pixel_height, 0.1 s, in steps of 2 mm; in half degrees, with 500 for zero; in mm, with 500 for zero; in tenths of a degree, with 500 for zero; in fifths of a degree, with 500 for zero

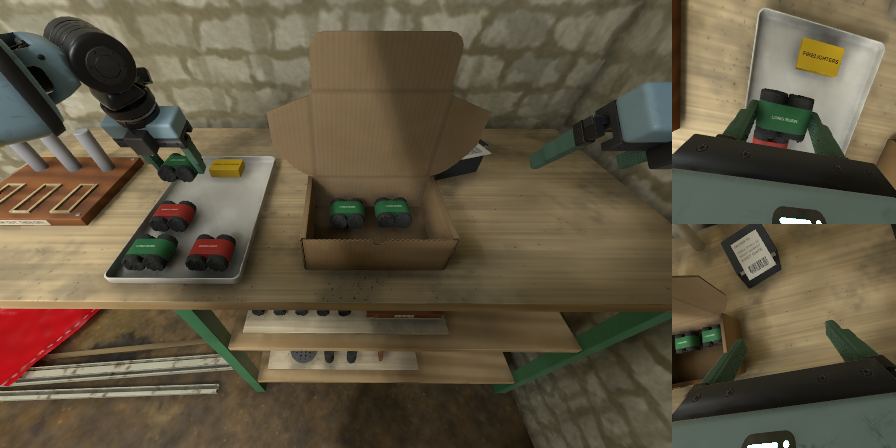R 334 191 302, 0 82 57, 100 0 0, 110. L -308 292 435, 1 96 26, 100 0 -1, 68. Base. Head 3 46. Camera 1195, 0 72 69, 100 0 0

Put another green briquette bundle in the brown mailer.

R584158502 L185164465500500500497 B500500500 E500500
